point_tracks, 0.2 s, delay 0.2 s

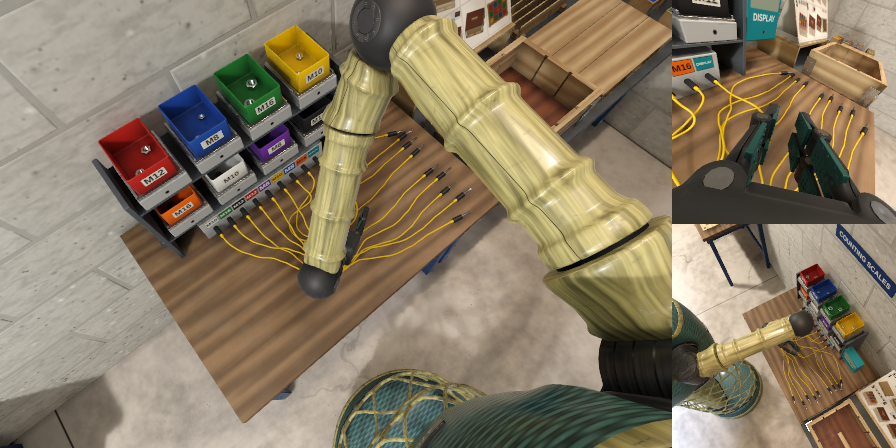R 50 -21 970, 37 -57 73, 91 37 -17, 24. Camera 984, -2 -40 -92
0: (337.4, 244.0, 0.882)
1: (346.7, 211.3, 0.974)
2: (363.2, 217.8, 0.966)

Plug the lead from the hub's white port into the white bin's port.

0: (365.3, 232.4, 0.893)
1: (384.7, 205.5, 0.979)
2: (398.8, 216.2, 0.967)
